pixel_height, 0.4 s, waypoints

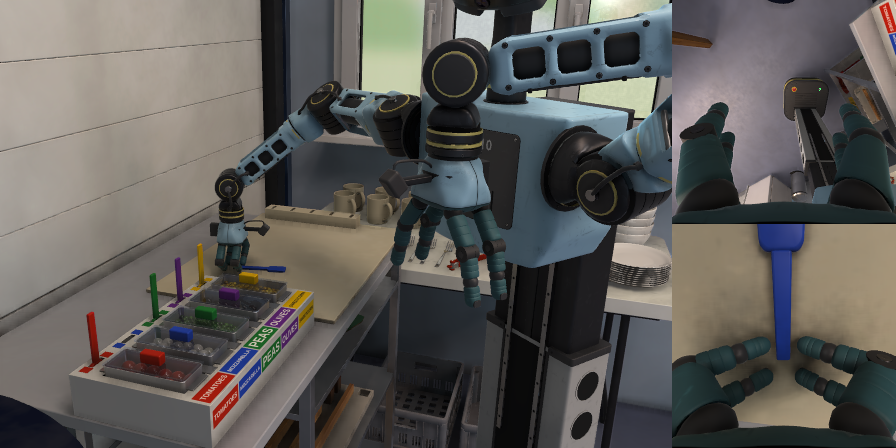R -245 616 1474, 0 100 0, -10 0 -100, 22, tips 19 -19 109, 19 19 109, -19 19 109, -19 -19 109. L 127 280 680, 0 100 0, -51 0 86, 112, tips 19 66 131, 19 -66 131, -19 -66 131, -19 66 131. Base. Camera 619, 0 32 95, 100 -1 0

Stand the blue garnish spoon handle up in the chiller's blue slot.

R233271001501500499490t500505500i500495500m500495500r500505500 L444269338500500500500 B499500500
